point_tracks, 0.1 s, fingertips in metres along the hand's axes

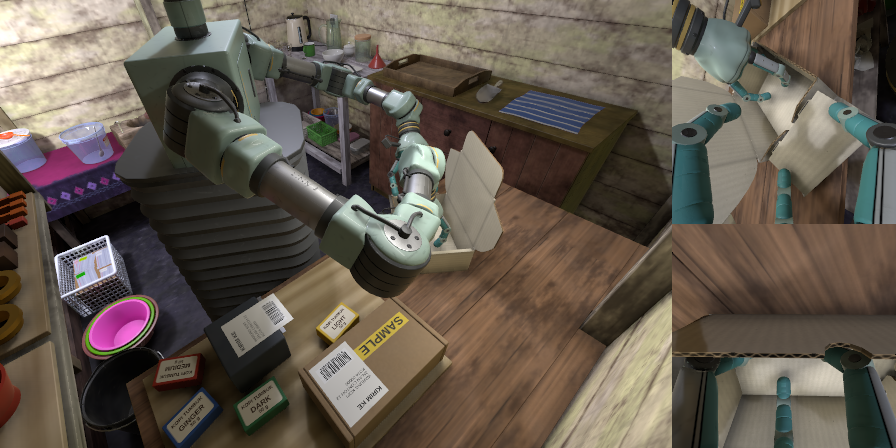R 219 52 799, 19 73 66, 45 -66 60, 50, tips 0 -35 146, 26 14 145, -31 17 147. L 224 -104 870, 9 97 -21, -85 18 49, 110, tips 0 63 146, 53 -31 147, -56 -32 146. Base. Camera 1435, -6 -73 -68
0: (420.9, 207.7, 0.720)
1: (417.5, 253.7, 0.778)
2: (425.4, 234.2, 0.820)
3 thumb: (0.000, -0.035, 0.146)
4 index: (0.026, 0.014, 0.145)
5 middle: (-0.031, 0.017, 0.147)
10: (410.2, 144.9, 0.894)
11: (394.0, 190.6, 0.902)
12: (440.3, 179.1, 0.838)
13 thumb: (0.000, 0.063, 0.146)
14 index: (0.053, -0.031, 0.147)
15 middle: (-0.056, -0.032, 0.146)
base: (0.000, 0.000, 0.000)

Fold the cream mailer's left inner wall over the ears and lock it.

0: (420.1, 211.7, 0.726)
1: (416.7, 257.1, 0.785)
2: (425.1, 236.2, 0.828)
3 thumb: (0.000, -0.034, 0.146)
4 index: (0.030, 0.018, 0.146)
10: (411.3, 147.1, 0.884)
11: (396.7, 192.9, 0.884)
12: (440.8, 181.3, 0.825)
13 thumb: (0.000, 0.061, 0.147)
14 index: (0.051, -0.029, 0.147)
15 middle: (-0.052, -0.030, 0.147)
